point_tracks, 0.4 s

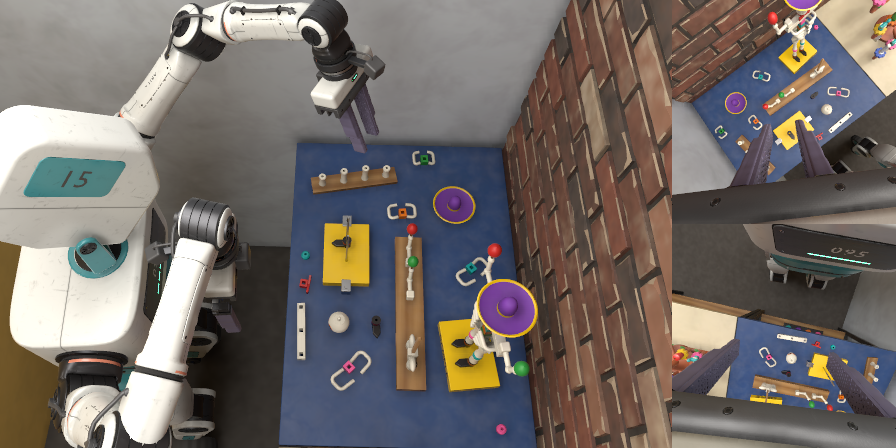R -178 112 1046, -1 44 90, -6 -90 44, 128. L 55 -161 1118, 29 57 77, -50 77 -38, 34. Base. Camera 1474, 1 -44 -90
0: (221.5, 261.2, 0.938)
1: (232.0, 328.8, 1.014)
2: (233.6, 248.4, 1.079)
10: (346.8, 88.3, 1.026)
11: (357.5, 146.8, 1.107)
12: (371.7, 126.0, 1.128)
base: (0.000, 0.000, 0.000)

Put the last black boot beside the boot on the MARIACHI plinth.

0: (223.4, 259.7, 0.940)
1: (233.4, 327.5, 1.016)
2: (235.0, 247.4, 1.081)
10: (348.3, 87.2, 1.029)
11: (358.7, 145.8, 1.110)
12: (372.7, 125.0, 1.131)
base: (0.063, 0.006, 0.199)
